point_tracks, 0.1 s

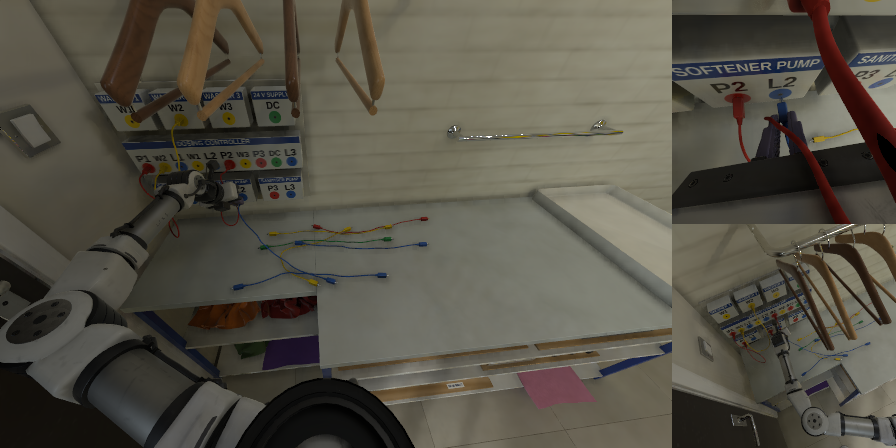R -340 -76 776, 13 10 99, 96 -26 -10, 12. Base. Camera 604, 0 -74 -67
0: (213.7, 193.0, 0.657)
1: (232.5, 202.3, 0.777)
2: (240.9, 199.8, 0.774)
base: (0.000, 0.000, 0.000)

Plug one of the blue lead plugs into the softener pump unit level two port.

0: (214.2, 191.8, 0.663)
1: (233.5, 201.1, 0.782)
2: (240.6, 199.0, 0.780)
